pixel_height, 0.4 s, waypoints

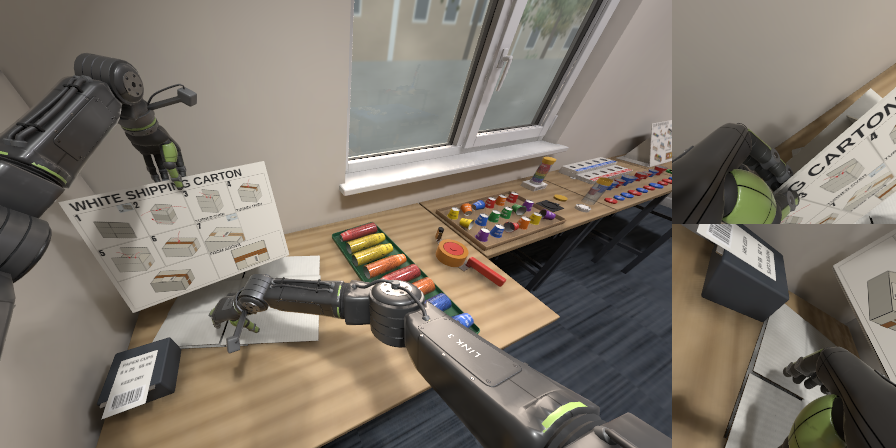R -277 615 320, -1 99 13, -99 -3 14, 96, tips 15 -9 124, 21 102 125, 4 102 125, -12 103 121, -27 99 105. L -377 259 489, 11 96 -26, 37 -28 -89, 0, tips 15 -38 123, 21 -50 125, 4 -50 125, -13 -48 122, -27 -48 109. Base. Head -5 38. Camera 669, 0 62 79, 100 0 0

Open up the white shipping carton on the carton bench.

R235325054500500500500t500500500i500500500m500499500r500500500l499503498 L180182411500500500500t502469484i498525485m500505497r501504498l499499501 B500500500 E500500
